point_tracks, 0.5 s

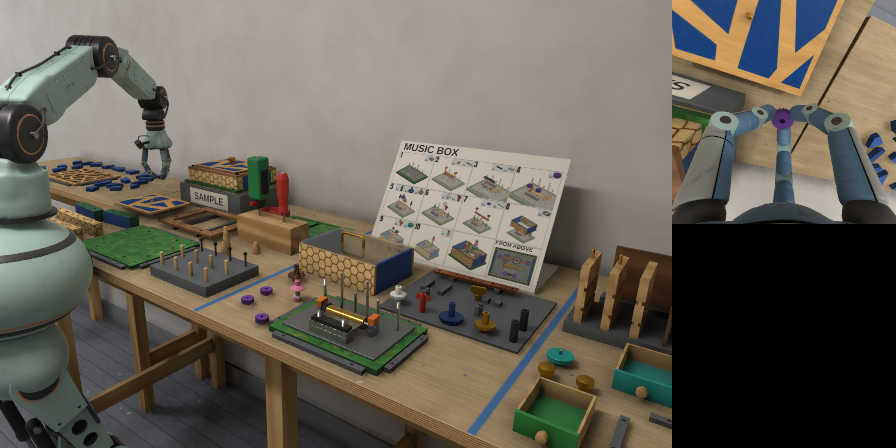R -588 -165 1742, 0 95 30, -66 -23 71, 19, tips 0 -19 146, 14 8 146, -15 8 146. Base. Camera 466, 1 -95 -30
0: (155.7, 137.6, 1.706)
1: (161.7, 174.5, 1.729)
2: (156.8, 172.7, 1.756)
3: (0.000, -0.019, 0.146)
4: (0.014, 0.008, 0.146)
5: (-0.015, 0.008, 0.146)
base: (0.000, 0.000, 0.000)

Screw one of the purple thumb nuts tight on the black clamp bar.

0: (165.2, 141.5, 1.604)
1: (170.6, 180.3, 1.631)
2: (167.0, 179.0, 1.649)
3: (0.000, -0.007, 0.141)
4: (0.000, 0.000, 0.138)
5: (0.000, -0.001, 0.138)
